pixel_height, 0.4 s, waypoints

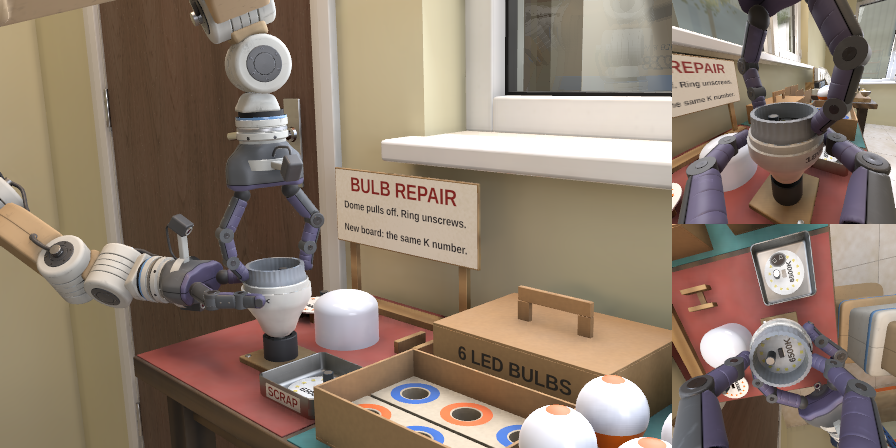R -87 237 895, 1 100 -1, -90 0 -44, 63, tips 0 -44 146, 0 36 146. L -88 268 899, 92 0 -39, -39 0 -92, 76, tips 0 48 146, 0 -44 146. Base. Camera 361, -1 21 98, 100 4 0

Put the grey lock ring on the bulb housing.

R271264123500603500485t500518498i500475494 L272288093500500500486t500448482i500569462 B500500500
